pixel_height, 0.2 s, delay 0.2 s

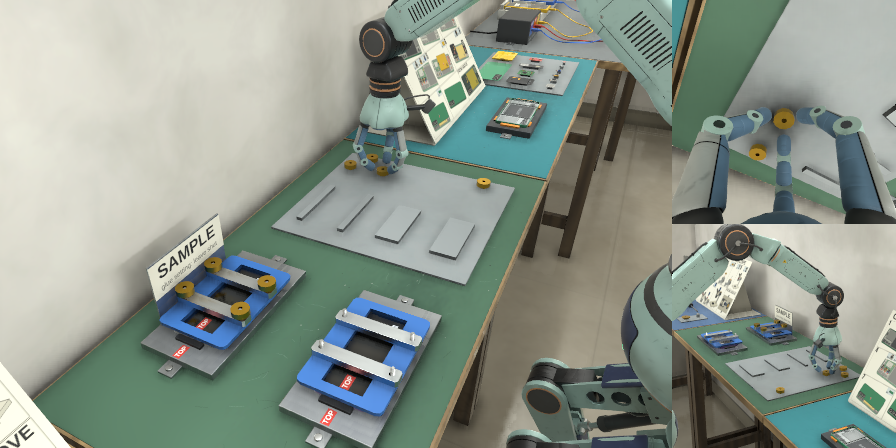R 85 521 998, 0 100 0, -36 0 -93, 34, tips 0 -25 147, 21 13 146, -21 12 146. Base. Camera 554, -1 56 83, 100 2 0

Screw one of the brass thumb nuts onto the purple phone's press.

R382167022i500500500m500500500 B500500500
